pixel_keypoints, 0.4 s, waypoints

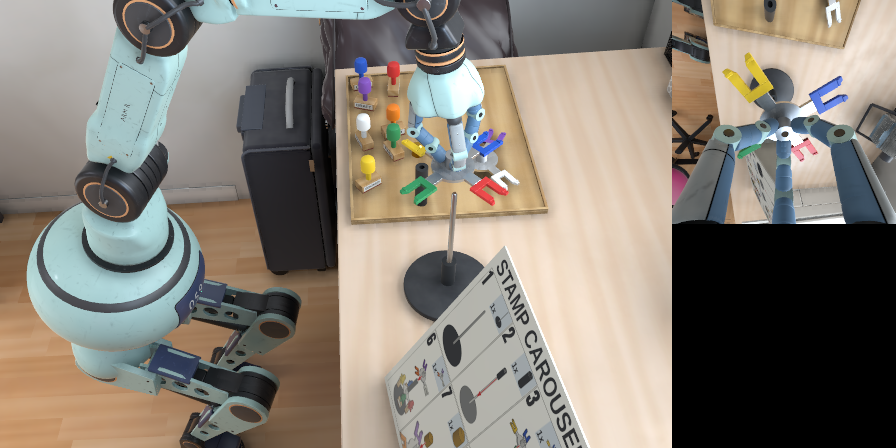R 159 -95 942, 21 69 70, 91 13 -40, 17, tips 0 -16 146, 15 9 146, -14 8 146. Base. Camera 1644, -7 -67 -74

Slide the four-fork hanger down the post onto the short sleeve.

R608303467609413467625414473t500508497i490494495m511494494 B500500500
